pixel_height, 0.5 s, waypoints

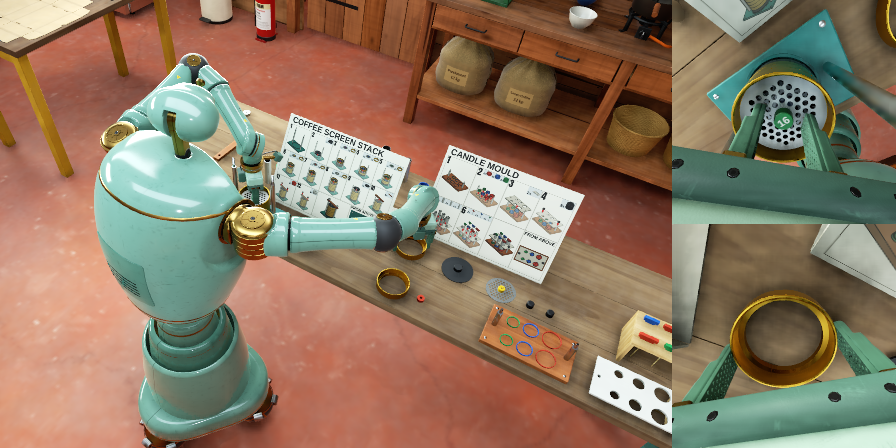R 327 1270 1086, 0 100 -1, 99 0 15, 99. L -179 1192 1200, 1 100 0, 26 0 -97, 40. Base. Camera 1290, 5 74 67, 100 -7 0

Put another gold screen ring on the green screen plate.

R413236063500500500490 L253185137500500500500
